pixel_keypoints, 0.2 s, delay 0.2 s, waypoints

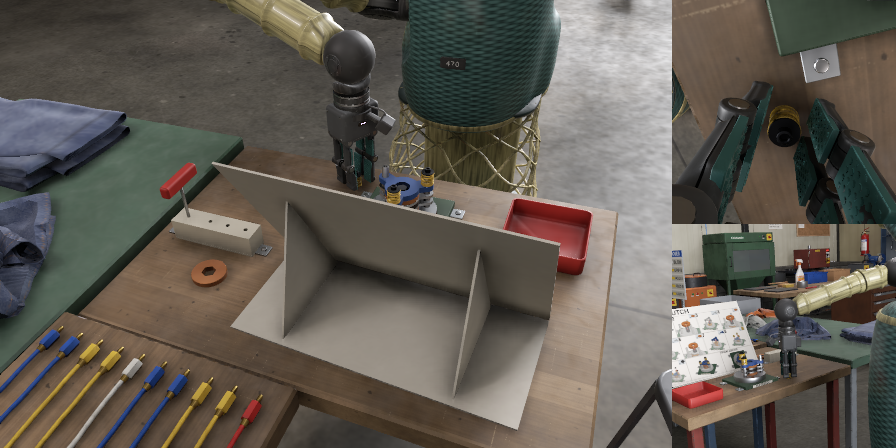R 38 -97 1134, 7 78 62, -80 41 -43, 29. Camera 658, -7 -78 -62

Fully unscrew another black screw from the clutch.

R515331494530408496507424493
